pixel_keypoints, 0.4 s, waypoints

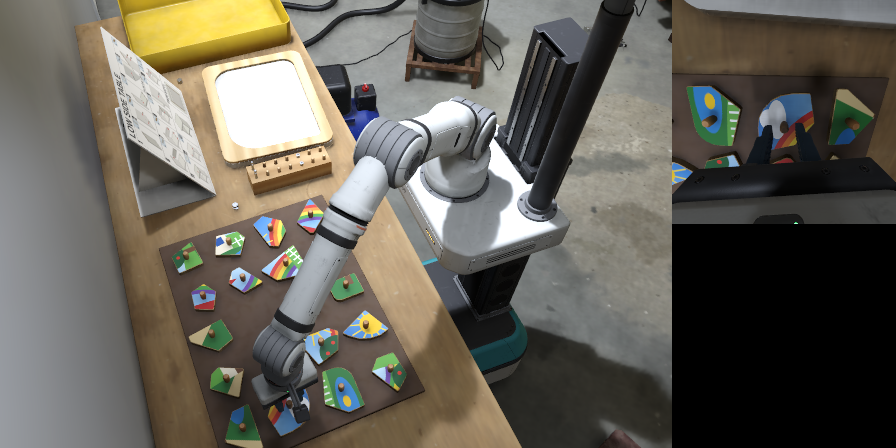R -91 342 1198, 1 60 80, -88 39 -28, 30. Base. Camera 2078, -1 -60 -80

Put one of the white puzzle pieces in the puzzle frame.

R448729510464756509441774510 B500500500
